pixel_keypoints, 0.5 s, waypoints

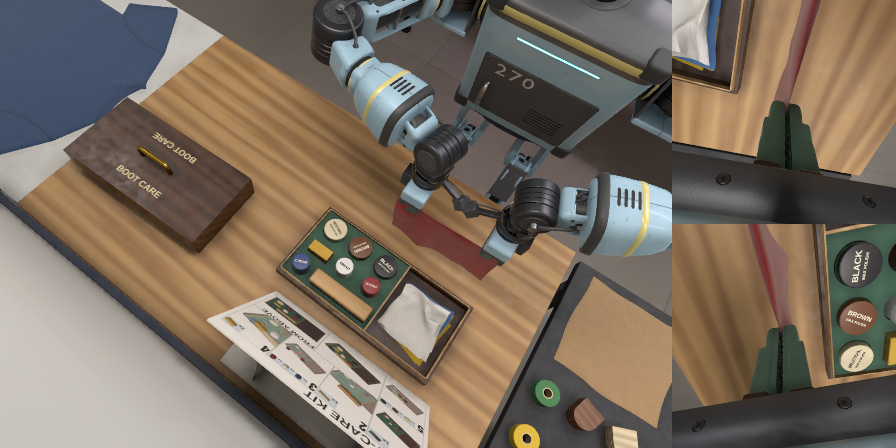R 169 -39 917, -6 42 90, -57 73 -38, 2. L 317 58 879, -5 42 91, 57 -73 37, 2. Base. Camera 969, 6 -42 -91

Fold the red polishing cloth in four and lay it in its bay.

R587438517575474514572482517 L670512518649538517643554515
